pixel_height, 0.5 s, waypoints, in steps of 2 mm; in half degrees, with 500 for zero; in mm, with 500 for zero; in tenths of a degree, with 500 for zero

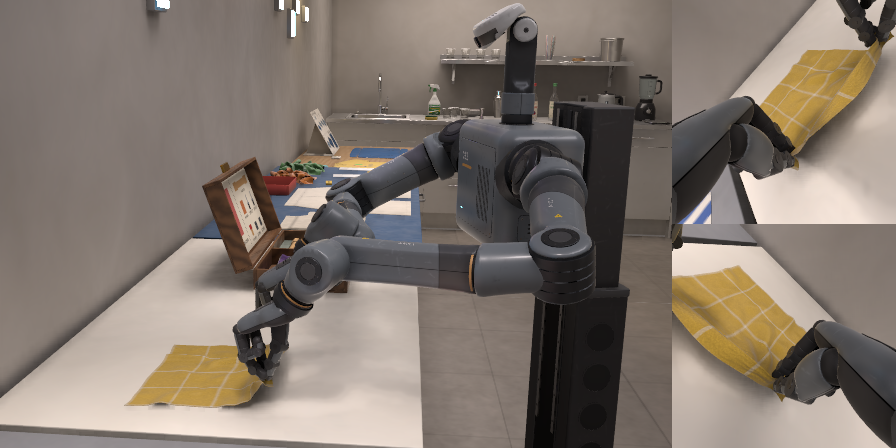R -107 505 1408, -1 100 -2, -99 -1 -10, 0, tips 15 39 124, 24 50 125, 6 50 125, -14 43 56. L -111 505 1190, 0 100 1, 92 0 -40, 0, tips 16 -40 124, 24 -51 125, 6 -44 121, -14 -43 56. Base. Camera 1415, 0 21 98, 100 -1 0

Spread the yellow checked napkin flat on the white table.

R281327452500499500500t505527488i499485494m500488493r500499502 L269372452500500500500t505473488i499517493m500505496r500500500 B500500500
